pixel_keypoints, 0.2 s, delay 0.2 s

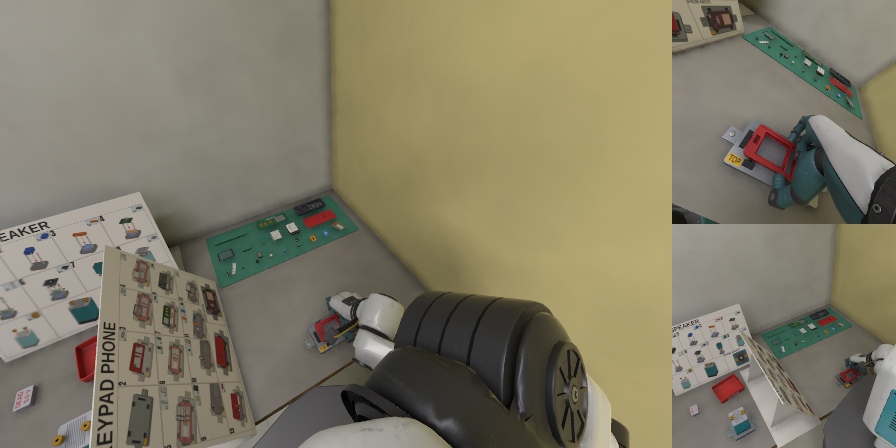R 7 269 708, -10 76 64, -50 -60 63, 31, tips 16 15 108, 16 79 108, 6 44 68, -10 41 61, -21 40 55. Base. Head -48 45. Camera 703, 0 -71 -71

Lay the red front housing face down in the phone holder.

R507611504505660507498640500t500502500i500498500m500500501r500500501l500500500 B500500500
